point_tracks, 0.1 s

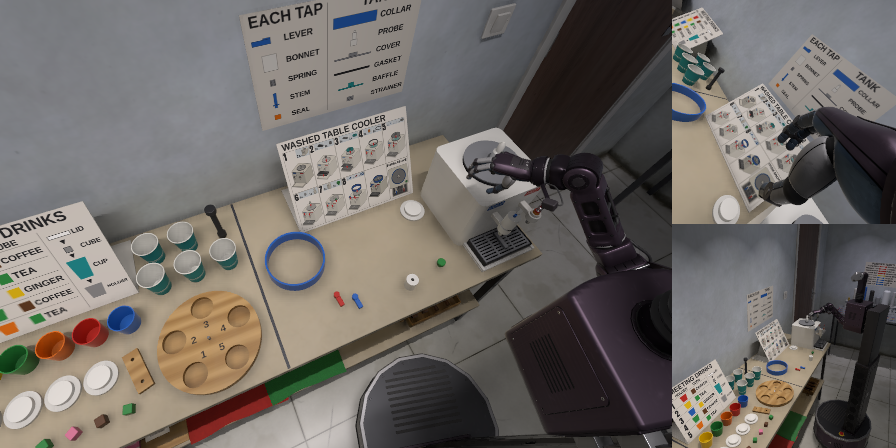R 349 -101 847, -37 31 88, -77 -63 -10, 48, tips 13 9 104, 20 70 105, 5 70 105, -9 34 55, -18 33 50. Base. Camera 988, 2 -53 -85
0: (521.5, 157.8, 0.742)
1: (490.4, 190.3, 0.851)
2: (469.6, 172.1, 0.844)
3: (0.013, 0.009, 0.104)
4: (0.020, 0.070, 0.105)
5: (0.005, 0.070, 0.105)
6: (-0.009, 0.034, 0.055)
7: (-0.018, 0.033, 0.050)
base: (0.000, 0.000, 0.000)

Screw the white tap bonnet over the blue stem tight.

0: (528.5, 158.0, 0.745)
1: (500.4, 191.2, 0.854)
2: (476.9, 178.1, 0.845)
4: (0.020, 0.071, 0.105)
7: (-0.017, 0.033, 0.050)
